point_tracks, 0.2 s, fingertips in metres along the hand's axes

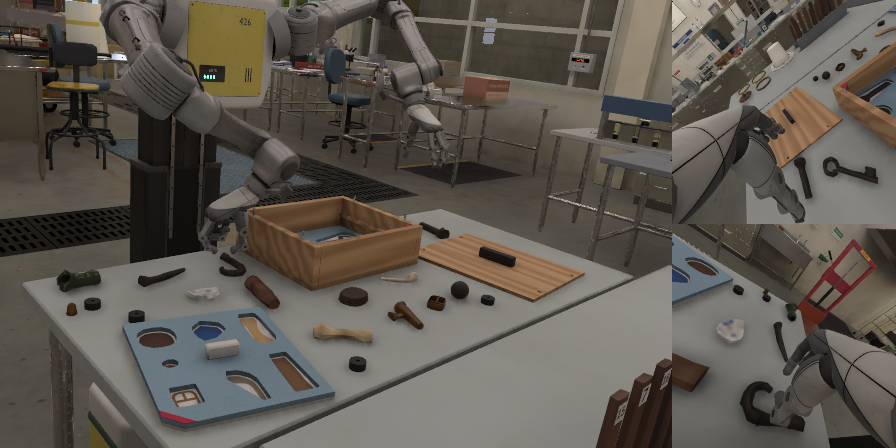R -247 62 1346, -14 95 29, -92 -1 -40, 15, tips 16 28 122, 18 71 123, 7 47 79, -10 44 71. L 235 -184 1724, -10 95 30, -66 -29 69, 104, tips 9 10 133, 25 -112 135, 6 -113 135, -11 -113 131. Base. Camera 529, 10 -95 -30
0: (226.8, 198.7, 1.312)
1: (230.0, 251.3, 1.353)
2: (214.2, 251.5, 1.339)
3 thumb: (0.016, 0.028, 0.122)
4 index: (0.018, 0.071, 0.123)
5 middle: (0.007, 0.047, 0.079)
6 ring: (-0.010, 0.044, 0.071)
10: (425.4, 114.4, 1.688)
11: (402.9, 152.8, 1.766)
12: (436.2, 162.2, 1.681)
13 thumb: (0.009, 0.010, 0.133)
14 index: (0.025, -0.112, 0.135)
15 middle: (0.006, -0.113, 0.135)
16 ring: (-0.011, -0.113, 0.131)
base: (0.000, 0.000, 0.000)

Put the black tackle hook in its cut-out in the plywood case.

0: (237.0, 201.5, 1.333)
1: (239.9, 252.8, 1.376)
2: (225.5, 254.2, 1.357)
3 thumb: (0.016, 0.029, 0.122)
4 index: (0.018, 0.072, 0.123)
5 middle: (0.006, 0.047, 0.079)
6 ring: (-0.010, 0.043, 0.071)
10: (425.3, 114.3, 1.688)
11: (402.8, 152.7, 1.766)
12: (436.2, 162.2, 1.680)
